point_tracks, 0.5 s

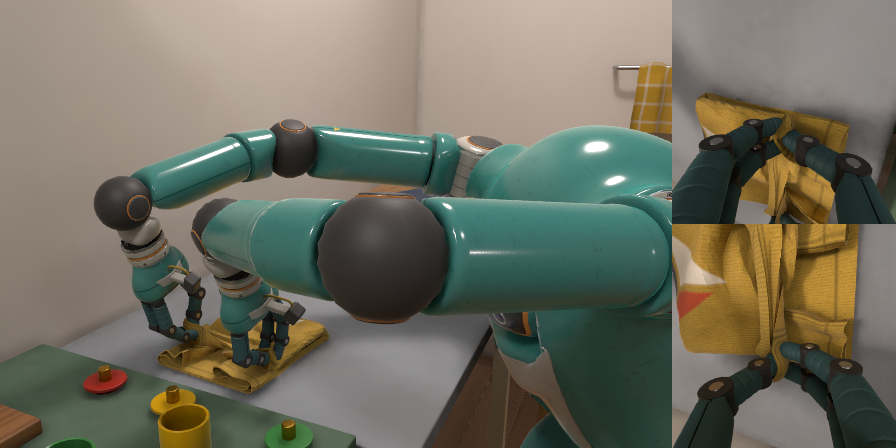R -227 160 894, 22 80 56, -50 59 -64, 0, tips 0 -9 146, 12 4 146, -12 5 146. L -98 182 819, 13 75 65, -50 61 -61, 0, tips 0 7 144, 12 -8 146, -12 -6 147. Base. Camera 425, -1 -97 -26
0: (156.7, 268.1, 0.827)
1: (191.6, 322.4, 0.901)
2: (183.0, 331.5, 0.888)
3: (0.000, -0.009, 0.146)
4: (0.012, 0.004, 0.146)
5: (-0.012, 0.005, 0.146)
10: (245.8, 294.9, 0.741)
11: (261.0, 357.5, 0.813)
12: (269.1, 346.9, 0.825)
13: (0.000, 0.007, 0.144)
14: (0.012, -0.008, 0.146)
15: (-0.012, -0.006, 0.147)
base: (0.000, 0.000, 0.000)

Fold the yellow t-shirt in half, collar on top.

0: (158.6, 265.6, 0.829)
1: (199.1, 314.2, 0.912)
2: (174.1, 339.1, 0.875)
3: (0.000, -0.030, 0.145)
4: (0.012, 0.029, 0.146)
5: (-0.012, 0.029, 0.147)
10: (247.5, 291.8, 0.745)
11: (252.9, 367.2, 0.801)
12: (276.6, 337.8, 0.837)
13: (0.000, 0.030, 0.146)
14: (0.012, -0.029, 0.147)
15: (-0.012, -0.028, 0.147)
